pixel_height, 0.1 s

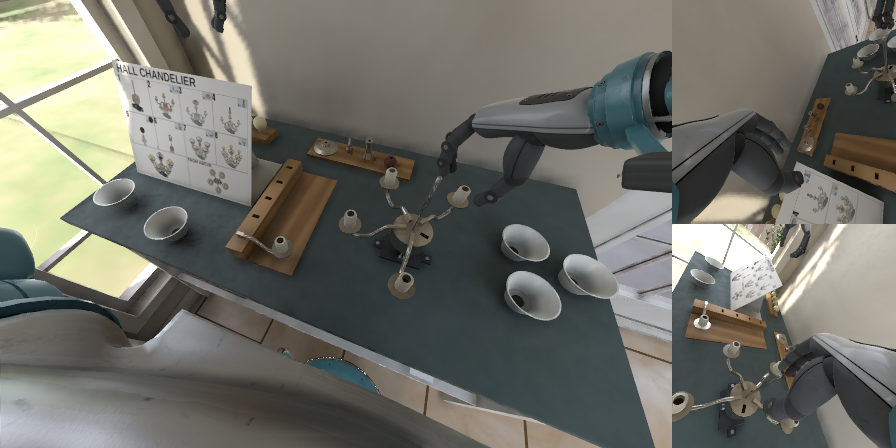R 177 221 221, -5 100 4, -49 -6 87, 46, tips 15 17 124, 21 78 125, 4 78 126. L -223 118 477, 0 100 0, -83 0 -56, 38, tips 15 -20 124, 21 -74 125, 4 -74 125. Base. Head 20 56. Camera 507, 0 83 56, 100 0 0

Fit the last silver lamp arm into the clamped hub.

R414188267502483501502t500498500i500501500m500500500 L199023388500500500501t500500500i500500500m500500500 B500500500
